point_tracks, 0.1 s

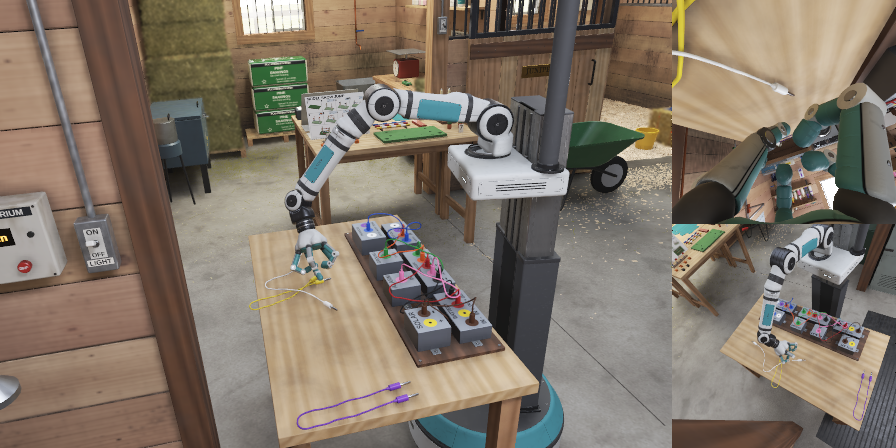R -50 163 1574, 29 94 -20, 41 -31 -86, 20, tips 0 0 146, 26 -8 109, 16 22 108, -15 22 108, -26 -8 108. Base. Camera 891, -5 -91 -42
0: (308.5, 238.9, 1.599)
1: (316.7, 276.4, 1.592)
2: (321.5, 273.6, 1.557)
3: (0.000, 0.000, 0.146)
4: (0.026, -0.008, 0.109)
5: (0.016, 0.022, 0.108)
6: (-0.015, 0.022, 0.108)
7: (-0.026, -0.008, 0.108)
base: (0.000, 0.000, 0.000)

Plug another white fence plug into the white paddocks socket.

0: (305.5, 245.8, 1.585)
1: (317.5, 282.4, 1.587)
2: (323.4, 279.5, 1.554)
3: (0.000, 0.000, 0.147)
5: (0.016, 0.022, 0.109)
6: (-0.016, 0.022, 0.109)
7: (-0.026, -0.008, 0.109)
